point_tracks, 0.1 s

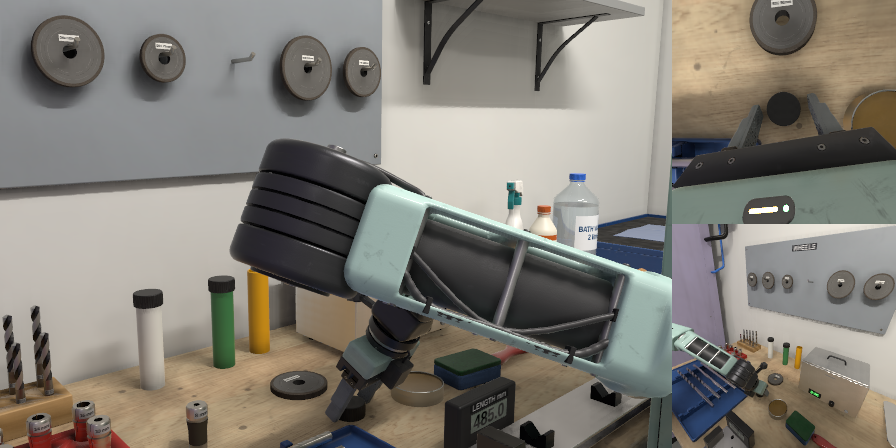R 21 253 873, -39 80 46, 63 -13 76, 63. Camera 1311, 0 -99 -16
0: (385.8, 340.6, 0.818)
1: (331.4, 411.5, 0.841)
2: (367.3, 391.0, 0.905)

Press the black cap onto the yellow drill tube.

0: (385.9, 341.1, 0.818)
1: (340.5, 406.8, 0.856)
2: (359.2, 396.1, 0.889)
